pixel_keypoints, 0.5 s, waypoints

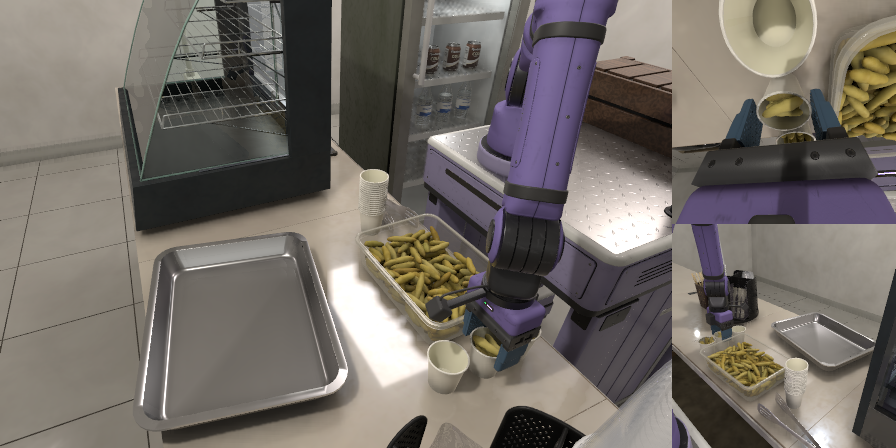R 230 175 642, -1 82 57, -42 -53 74, 60. Camera 569, 1 -82 -58

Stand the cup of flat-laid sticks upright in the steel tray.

R690502406687637415648583417
